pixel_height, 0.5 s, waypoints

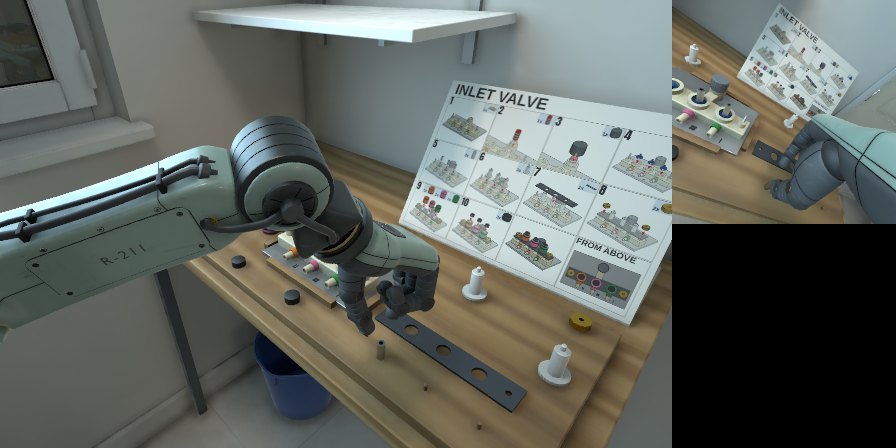R 47 360 379, 0 100 1, 83 -1 55, 11, tips 19 35 149, 21 77 150, 8 53 89, -13 48 80. Base. Camera 448, -1 52 86, 100 2 0

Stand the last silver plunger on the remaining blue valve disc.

R381327072499500500499t500500500i500500500m499500499r500500500 B500500500
